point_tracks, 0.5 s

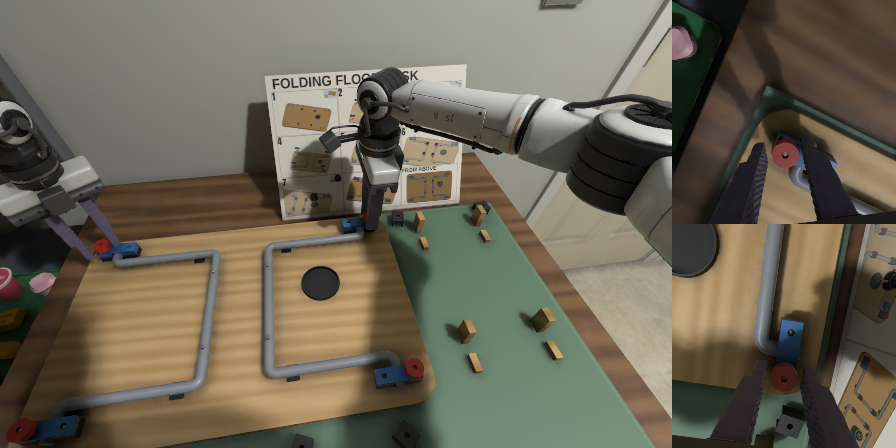R 70 -17 661, 0 68 74, -15 -73 67, 36. L -450 41 609, 0 68 74, 73 -51 46, 36. Base. Camera 538, 0 -67 -74
0: (373.8, 168.5, 0.572)
1: (371.7, 224.8, 0.642)
2: (365.7, 205.6, 0.680)
10: (58.9, 198.3, 0.521)
11: (114.4, 236.6, 0.622)
12: (83.1, 252.4, 0.596)
base: (0.000, 0.000, 0.000)

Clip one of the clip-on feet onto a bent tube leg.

0: (375.3, 160.2, 0.559)
1: (373.0, 218.7, 0.629)
2: (366.9, 199.4, 0.666)
10: (42.3, 177.2, 0.486)
11: (104.0, 221.4, 0.587)
12: (70.3, 237.5, 0.562)
